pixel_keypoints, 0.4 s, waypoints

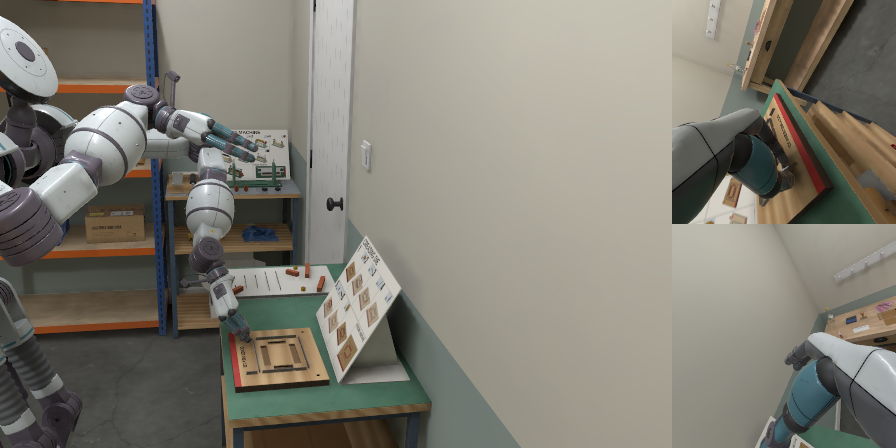R -219 -183 1546, 83 34 44, 37 27 -89, 119, tips 21 -14 152, 30 130 154, 6 130 155. L -258 310 1888, 50 79 37, -21 -30 93, 5, tips 22 -40 153, 24 -76 155, 9 -54 93. Base. Camera 1729, 3 -95 -30

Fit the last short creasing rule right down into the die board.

R358349500399374500413389500t500500500 L386616500410658502410666498t500500500i500500500m500500500 B500500500
